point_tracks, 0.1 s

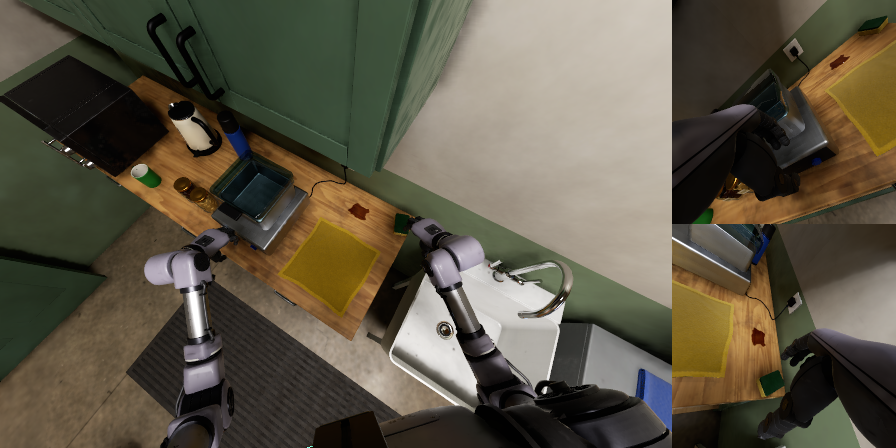R 270 56 772, 11 34 93, -42 -84 35, 88, tips 15 -5 125, 25 98 126, 5 98 125, -15 99 122, -38 93 108. L -360 86 762, -9 33 94, -39 85 -34, 43, tips 15 -21 124, 23 -77 125, 5 -82 125, -14 -84 122, -36 -84 109. Base. Camera 1892, 0 -38 -92
0: (424.1, 228.3, 0.660)
1: (423.9, 253.6, 0.753)
2: (406.6, 226.1, 0.791)
3: (0.015, -0.005, 0.125)
4: (0.025, 0.098, 0.126)
5: (0.005, 0.098, 0.125)
6: (-0.015, 0.099, 0.122)
7: (-0.038, 0.093, 0.108)
10: (212.1, 239.3, 0.649)
11: (221.6, 257.6, 0.751)
12: (232.2, 240.6, 0.773)
13: (0.015, -0.021, 0.124)
14: (0.023, -0.077, 0.125)
15: (0.005, -0.082, 0.125)
16: (-0.014, -0.084, 0.122)
17: (-0.036, -0.084, 0.109)
base: (0.000, 0.000, 0.000)

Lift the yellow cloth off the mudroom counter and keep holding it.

0: (421.8, 222.7, 0.662)
1: (425.4, 244.3, 0.761)
2: (402.7, 220.7, 0.792)
6: (-0.016, 0.099, 0.122)
7: (-0.038, 0.096, 0.106)
10: (220.1, 245.1, 0.631)
11: (226.2, 260.4, 0.737)
12: (242.7, 242.1, 0.756)
13: (0.015, -0.010, 0.125)
14: (0.024, -0.082, 0.126)
15: (0.005, -0.083, 0.125)
16: (-0.014, -0.083, 0.122)
